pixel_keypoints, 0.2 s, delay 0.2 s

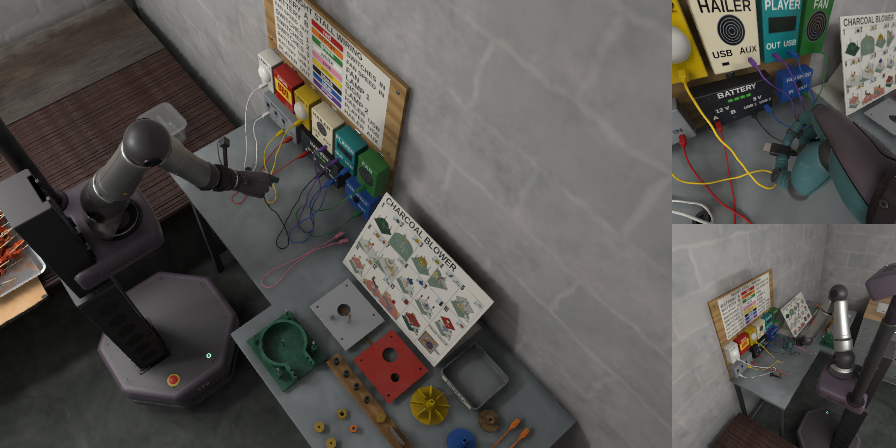R -218 -137 1779, 13 -4 99, 98 15 -12, 5, tips 18 33 106, 18 59 108, 6 45 63, -10 43 56, -22 42 51. Base. Camera 1634, 1 -50 -87

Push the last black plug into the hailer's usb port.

R426405500440411499443414498t500508496i502491494m500500500r500500499l500500500 B500500500
